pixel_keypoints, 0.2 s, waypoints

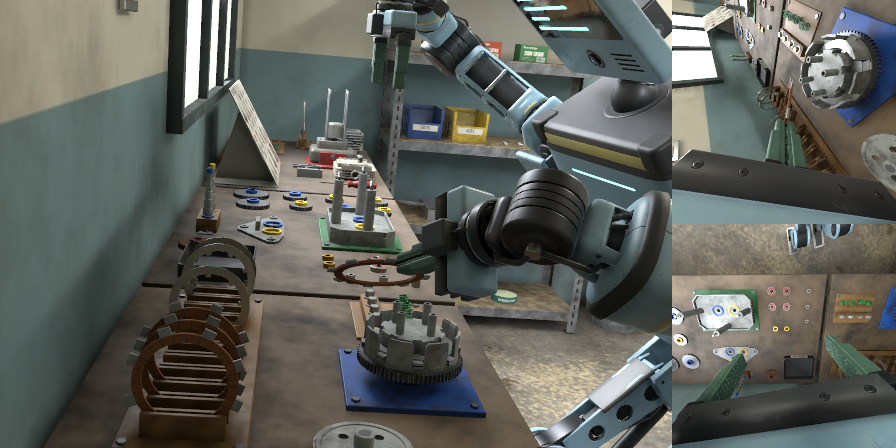R 95 -264 1418, -8 97 24, 27 25 -93, 110. L 85 45 904, -54 25 80, -5 94 -33, 2. Base. Camera 434, 8 -97 -24

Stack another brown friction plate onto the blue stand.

R557182500 L656553501588578511588556506 B500500500
